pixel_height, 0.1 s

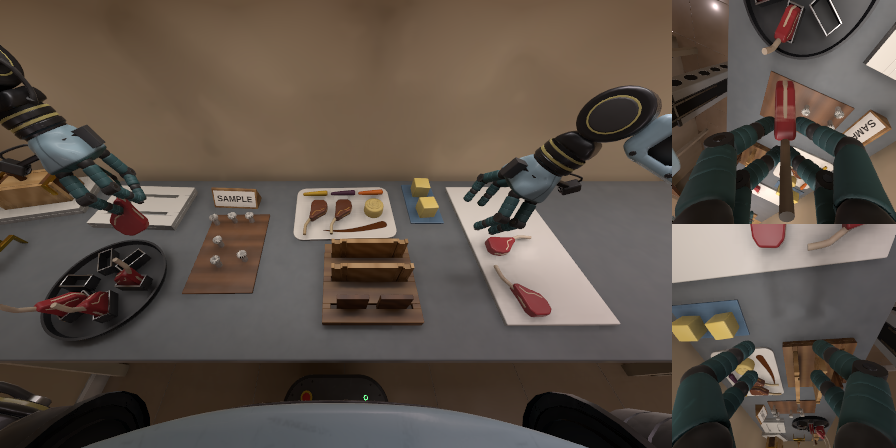R 307 354 311, -31 95 5, -9 2 -100, 59, tips 19 -38 131, 19 37 131, -19 38 131, -19 -38 131. L -394 305 299, 33 93 -16, -32 27 91, 16, tips 19 17 130, 19 -15 130, -19 -6 131, -19 4 131. Base. Head 0 52. Camera 531, 0 79 62, 100 0 0

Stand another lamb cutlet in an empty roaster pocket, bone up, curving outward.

R506213159497498480501t500499500i500501500m500500500r500499500 L094200214482448518485t500491497i500514494m500517492r500483491 E501500
